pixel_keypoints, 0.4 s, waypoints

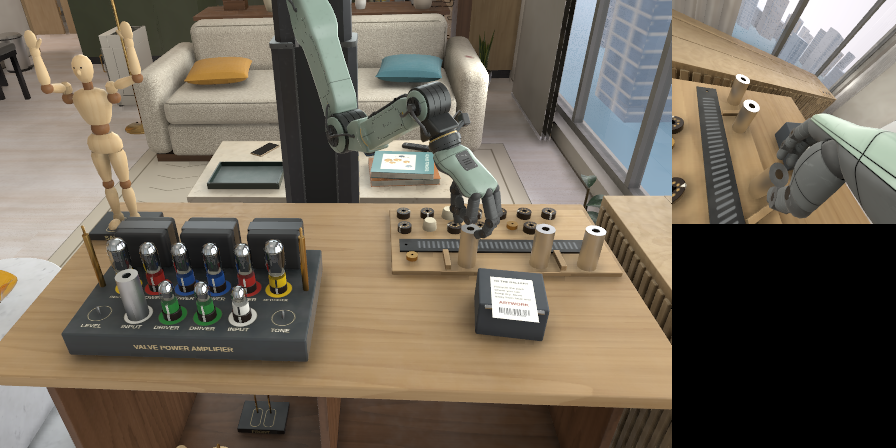R 279 -3 1084, 4 85 53, 58 41 -70, 44, tips 19 24 148, 30 87 150, 8 88 150, -14 49 80. Base. Camera 703, -4 -84 -53

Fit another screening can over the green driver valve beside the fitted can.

R637435512622503507641518516t500505500i500491500m500493500r500500499 B500500500
